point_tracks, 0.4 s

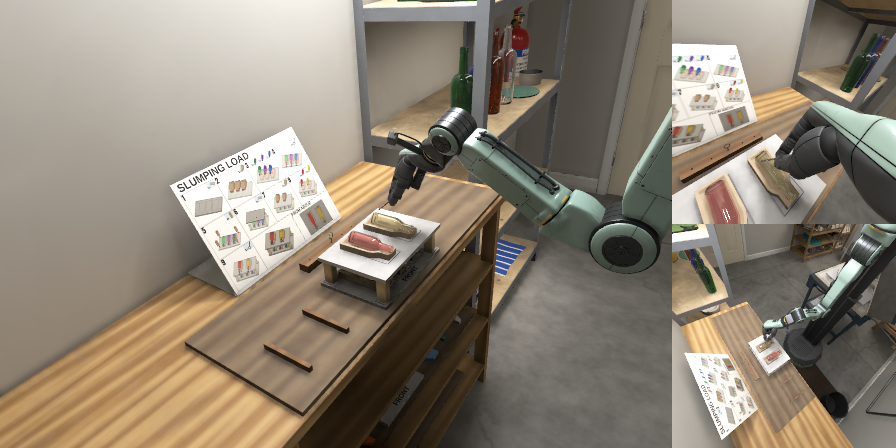R 135 -63 1107, -33 78 53, 10 -53 84, 0, tips 19 49 148, 23 61 150, 8 53 79, -13 50 71. Base. Camera 697, -10 -86 -50
0: (414.6, 151.5, 1.044)
1: (392.9, 198.0, 1.098)
2: (392.9, 193.9, 1.115)
3: (0.019, 0.049, 0.148)
4: (0.023, 0.061, 0.150)
5: (0.008, 0.053, 0.079)
6: (-0.013, 0.050, 0.071)
base: (0.000, 0.000, 0.000)

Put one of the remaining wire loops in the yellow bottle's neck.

0: (449.5, 171.6, 0.999)
1: (411.9, 205.9, 1.071)
2: (414.5, 201.7, 1.086)
3: (0.020, 0.054, 0.147)
4: (0.023, 0.056, 0.149)
5: (0.008, 0.053, 0.080)
6: (-0.013, 0.049, 0.071)
